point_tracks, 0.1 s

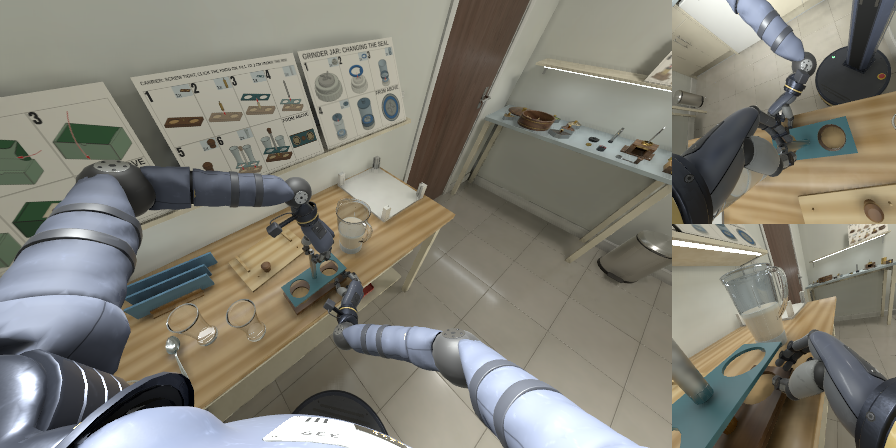R 18 200 826, -42 -22 88, 76 -62 21, 14, tips 16 33 124, 23 61 126, 6 62 125, -10 40 66, -21 39 60. L -73 93 678, -29 50 82, -81 -58 7, 14, tips 17 -32 124, 24 -60 125, 6 -62 125, -10 -43 56, -22 -42 51. Base. Head 11 48. Camera 777, 0 -67 -74
0: (356.2, 293.4, 0.720)
1: (336.3, 280.3, 0.822)
2: (343.2, 274.1, 0.829)
3: (0.016, 0.033, 0.124)
4: (0.023, 0.061, 0.126)
5: (0.006, 0.062, 0.125)
6: (-0.010, 0.040, 0.066)
7: (-0.021, 0.039, 0.060)
10: (320.1, 235.4, 0.581)
11: (306.4, 250.3, 0.680)
12: (315.5, 256.9, 0.677)
13: (0.017, -0.032, 0.124)
14: (0.024, -0.060, 0.125)
15: (0.006, -0.062, 0.125)
16: (-0.010, -0.043, 0.056)
17: (-0.022, -0.042, 0.051)
base: (0.000, 0.000, 0.000)
head: (0.200, 0.834)

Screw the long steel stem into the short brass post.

0: (356.7, 294.7, 0.727)
1: (336.8, 282.1, 0.829)
2: (343.8, 275.9, 0.837)
3: (0.005, 0.029, 0.124)
5: (0.005, 0.056, 0.124)
10: (320.6, 234.8, 0.583)
11: (306.1, 249.3, 0.682)
12: (316.4, 257.0, 0.679)
13: (0.016, -0.029, 0.124)
14: (0.023, -0.063, 0.125)
15: (0.007, -0.065, 0.125)
16: (-0.010, -0.044, 0.056)
17: (-0.021, -0.042, 0.051)
